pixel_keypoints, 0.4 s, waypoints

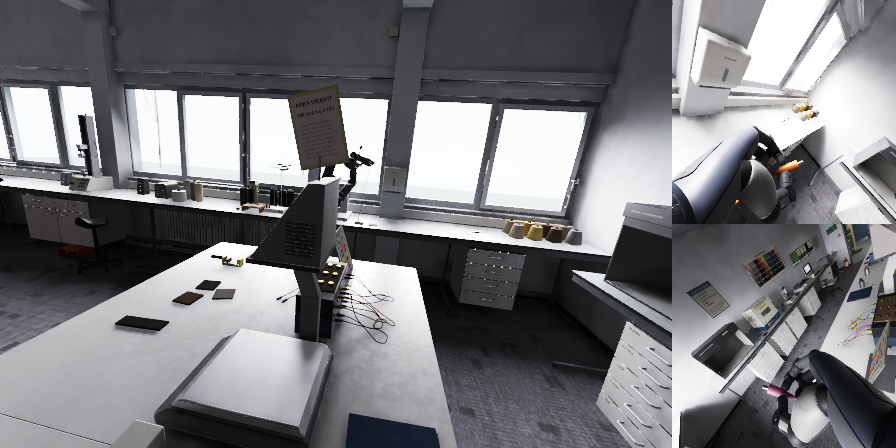R 186 -430 2088, 87 38 32, 18 35 -92, 2, tips 18 34 106, 19 57 108, 7 44 64, -10 43 57, -22 41 52. L 375 -596 2789, 66 57 -50, -63 5 -78, 2, tips 18 -34 106, 19 -57 108, 7 -45 63, -10 -43 56, -22 -42 51. Base. Camera 761, 7 -97 -25

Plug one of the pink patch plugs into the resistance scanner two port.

R510402500523412498524413503t500504498i500496497m500500500r500500499l500500500 L528401500536409501537410498t500496498i500504498m500500500r500500500l500501500 B518500494
